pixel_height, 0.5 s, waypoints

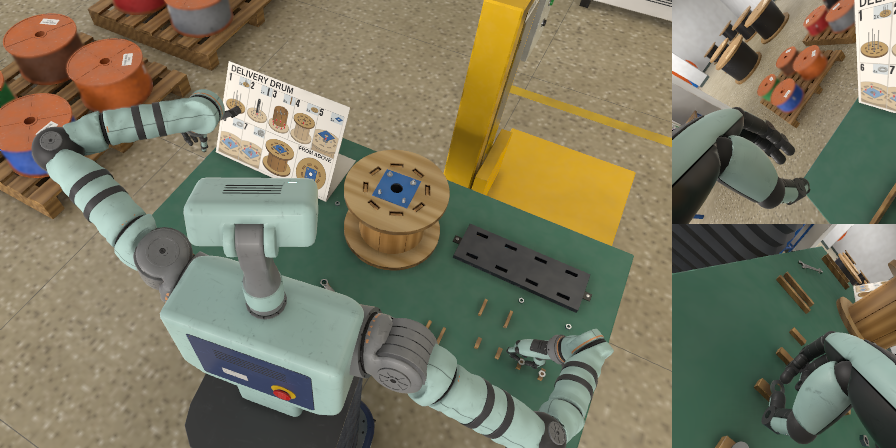R 439 1274 473, -2 100 1, -87 -2 50, 4, tips 14 26 90, 15 50 91, 5 36 58. L -349 941 902, 0 100 0, 72 0 -69, 27, tips 13 -20 104, 18 -59 105, 3 -59 105. Base. Camera 1289, -1 82 57, 100 1 0

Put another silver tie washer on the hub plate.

R478294123500500500498t500501499i500498499m500500500 L197143349500500500501t500500500m500501500 B500500500
